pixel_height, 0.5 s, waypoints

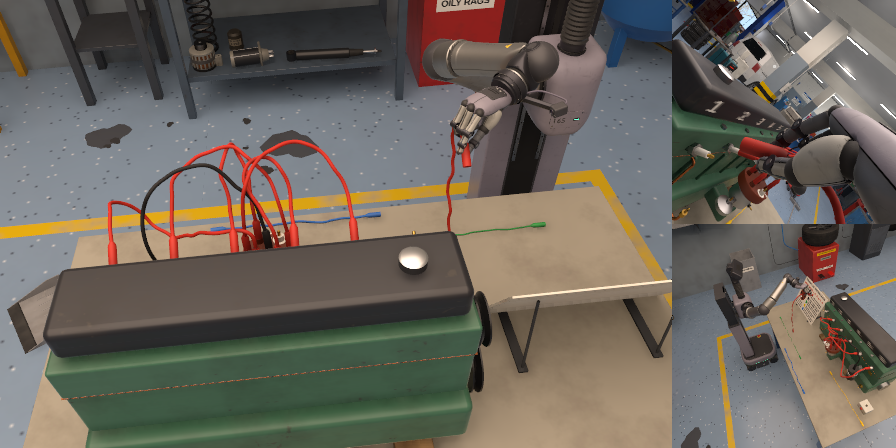R 196 669 817, -45 82 -35, -66 -57 -48, 0, tips 19 33 105, 19 55 107, 5 28 62, -8 28 83. Base. Camera 1102, -3 72 69, 100 4 0

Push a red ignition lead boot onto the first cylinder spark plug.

R419191363500500500500t500510497i499493498m500501502r501498499 B500500500
